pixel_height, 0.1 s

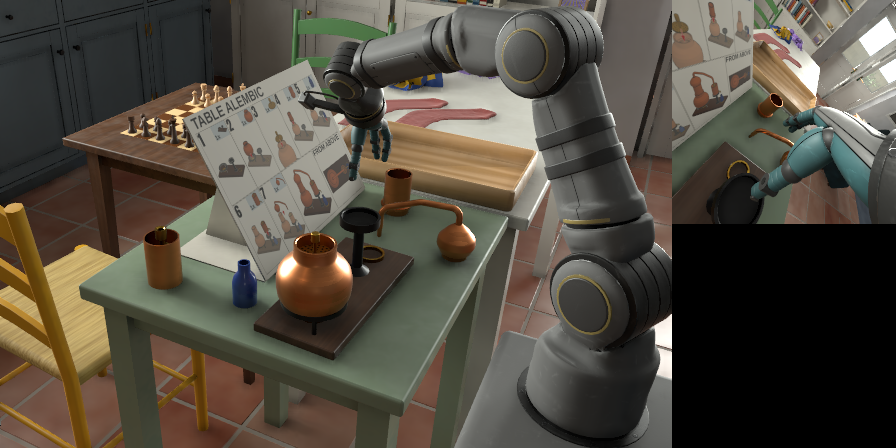R 71 453 1033, -2 100 2, 51 -1 86, 81, tips 12 -11 103, 20 90 104, 5 90 105. Base. Camera 645, 2 48 88, 100 -4 0

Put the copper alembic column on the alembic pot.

R382155181503508506500t500500500i500500500m500500500 B500500500
